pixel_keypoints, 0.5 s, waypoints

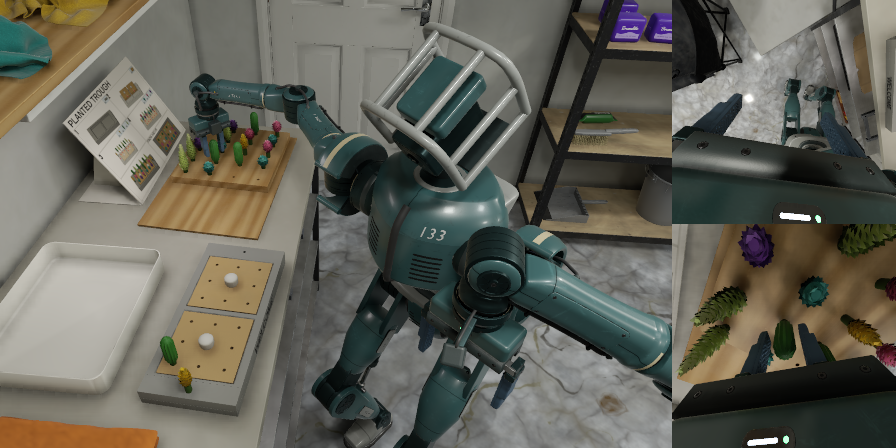R -376 -229 1583, -2 75 66, 78 -41 48, 40. L 170 198 701, -2 75 66, -70 -48 53, 110. Base. Camera 960, 2 -75 -66

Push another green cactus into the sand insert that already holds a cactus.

R372335499375389505380386493 L639631501585672501664761501 B500500500
